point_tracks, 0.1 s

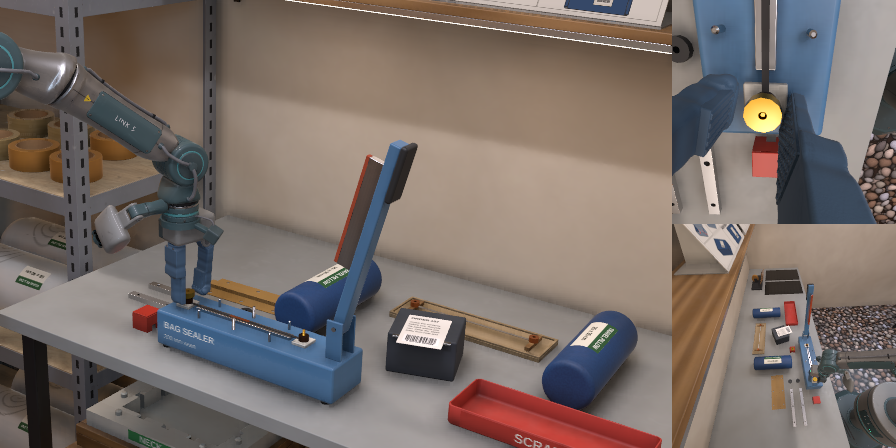R -273 125 1840, -4 94 34, -73 21 -66, 32. Base. Camera 854, 4 -94 -34
0: (179.6, 230.1, 1.799)
1: (192.3, 290.2, 1.857)
2: (167.7, 297.6, 1.822)
base: (0.000, 0.000, 0.000)

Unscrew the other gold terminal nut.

0: (178.3, 228.7, 1.806)
1: (193.6, 291.5, 1.852)
2: (163.7, 293.0, 1.841)
